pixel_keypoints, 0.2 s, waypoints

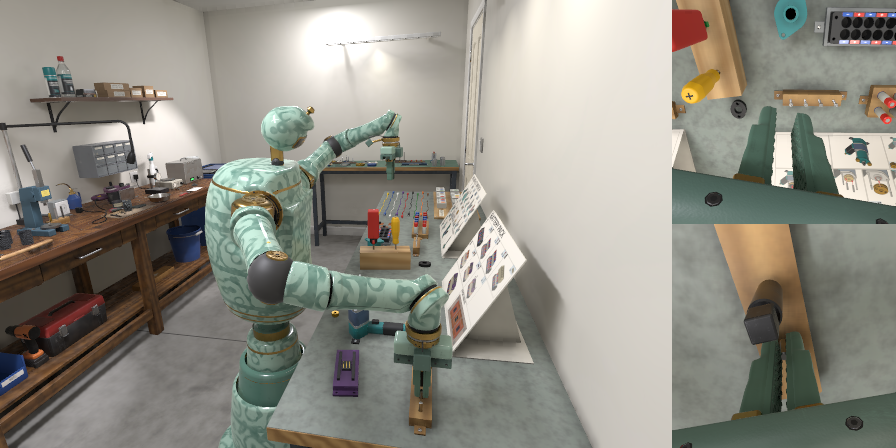R 177 342 814, 4 96 28, 97 3 -23, 6. L 215 -187 1552, 4 95 30, 43 -29 86, 14. Base. Camera 613, -4 -95 -29

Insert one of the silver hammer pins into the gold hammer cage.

R585669499579744499588745501 L553382500 B500500500
